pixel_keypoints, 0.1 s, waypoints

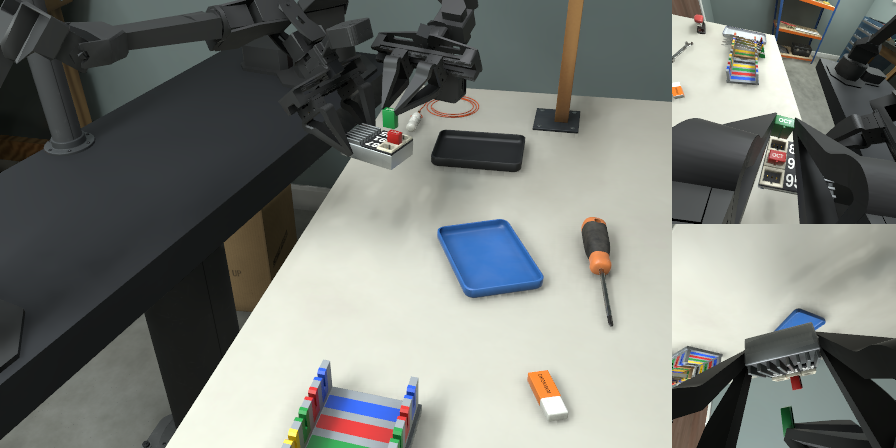R 33 -118 979, 55 83 7, 60 -45 66, 54. L 75 -151 906, -49 81 -33, -81 -28 51, 17. Camera 581, -6 -83 -55

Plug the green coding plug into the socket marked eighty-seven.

R475264500508387502536359499 L594241511545339511566345514
